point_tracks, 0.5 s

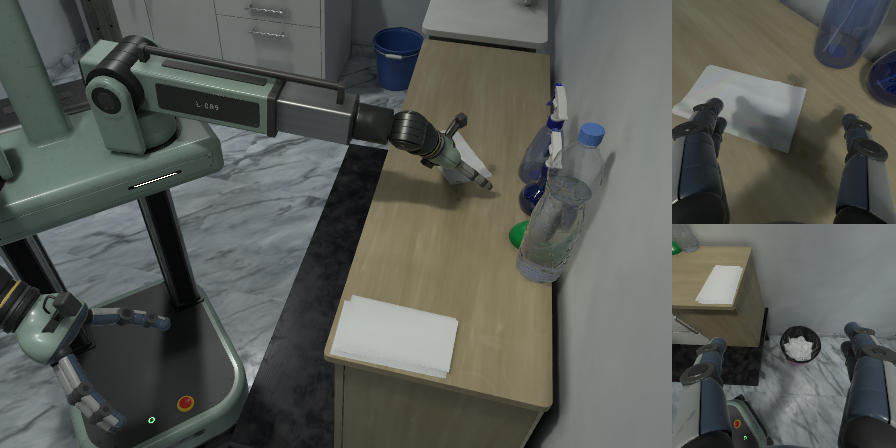R -258 186 724, 78 54 32, -18 68 -71, 126, tips 0 -75 146, 12 74 147, -12 74 147. L 274 -131 1216, 58 16 80, 55 65 -53, 126, tips 0 75 146, 12 -74 147, -12 -74 147. Camera 1749, 1 -70 -71
0: (47.3, 322.9, 0.685)
1: (157.9, 321.9, 0.775)
2: (109.0, 420.3, 0.672)
3: (0.000, -0.075, 0.146)
4: (0.012, 0.074, 0.147)
5: (-0.012, 0.074, 0.147)
10: (437.3, 147.9, 1.121)
11: (484.8, 183.0, 1.178)
12: (439.8, 143.2, 1.255)
13: (0.000, 0.075, 0.146)
14: (0.012, -0.074, 0.147)
15: (-0.012, -0.074, 0.147)

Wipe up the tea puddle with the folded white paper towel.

0: (47.4, 323.2, 0.685)
1: (158.0, 322.1, 0.775)
2: (109.1, 420.6, 0.672)
10: (431.0, 144.4, 1.128)
11: (478.2, 191.9, 1.153)
12: (453.8, 146.5, 1.249)
